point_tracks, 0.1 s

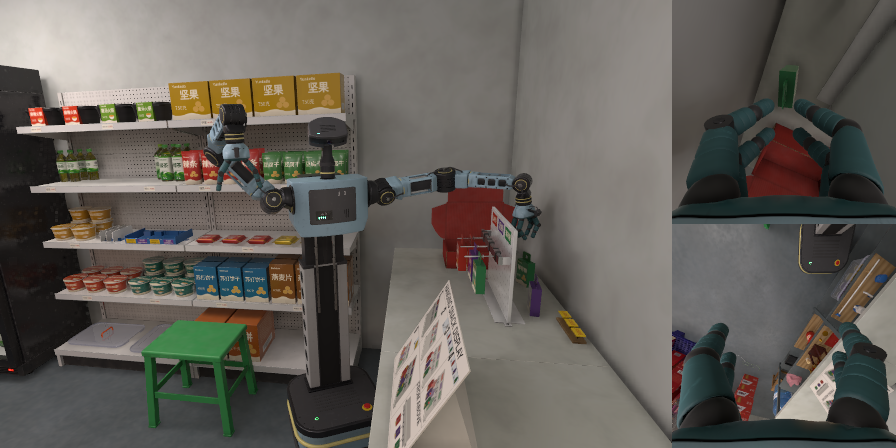R -316 -129 1299, 4 97 25, 96 -10 26, 112, tips 19 -66 131, 19 66 131, -19 66 131, -19 -66 131. L 783 44 1637, 20 94 28, -96 25 -16, 20, tips 19 18 131, 19 -18 131, -19 -18 131, -19 18 131. Base. Camera 701, -4 -97 -25
0: (234.6, 146.5, 1.268)
1: (217.5, 185.3, 1.281)
2: (258.7, 182.2, 1.316)
3: (0.019, -0.066, 0.131)
4: (0.019, 0.066, 0.131)
5: (-0.019, 0.066, 0.131)
6: (-0.019, -0.066, 0.131)
10: (523.0, 206.0, 1.604)
11: (520.6, 234.8, 1.634)
12: (529.0, 232.4, 1.641)
13: (0.019, 0.018, 0.131)
14: (0.019, -0.018, 0.131)
15: (-0.019, -0.018, 0.131)
16: (-0.019, 0.018, 0.131)
base: (0.000, 0.000, 0.000)

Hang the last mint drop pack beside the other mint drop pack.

0: (234.6, 146.6, 1.268)
1: (217.4, 185.4, 1.281)
2: (258.6, 182.2, 1.315)
10: (522.3, 210.6, 1.614)
11: (520.2, 239.2, 1.645)
12: (528.9, 236.9, 1.649)
